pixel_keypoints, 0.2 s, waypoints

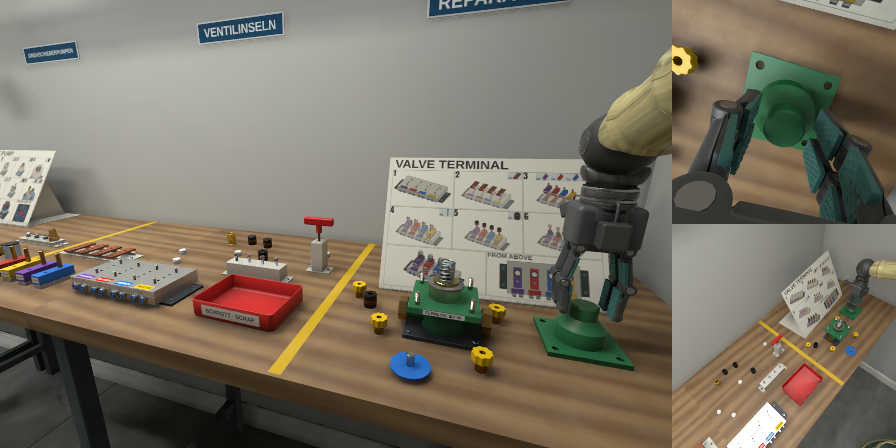R 378 115 504, 0 97 26, 94 9 -32, 52. Base. Camera 321, -1 -96 -26

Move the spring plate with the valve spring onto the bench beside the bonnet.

R760469488 B500500500
